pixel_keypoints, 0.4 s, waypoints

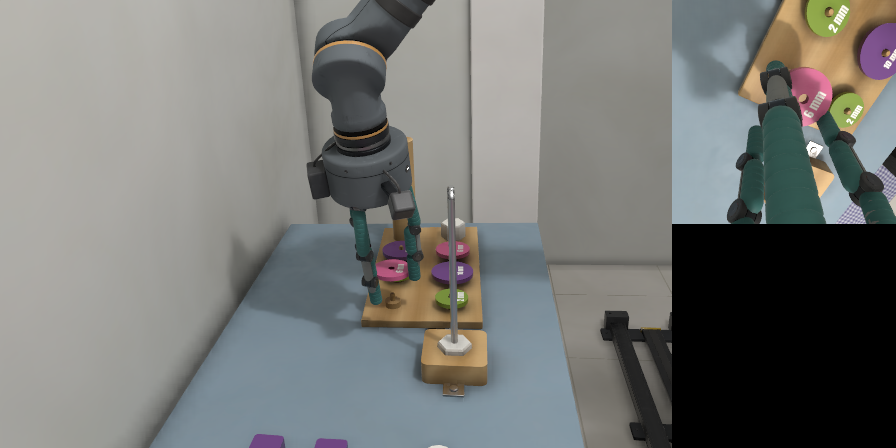R 66 68 863, 17 81 55, 42 -57 71, 59. Base. Camera 476, -9 -92 -39

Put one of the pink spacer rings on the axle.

R546368412550522425568470421
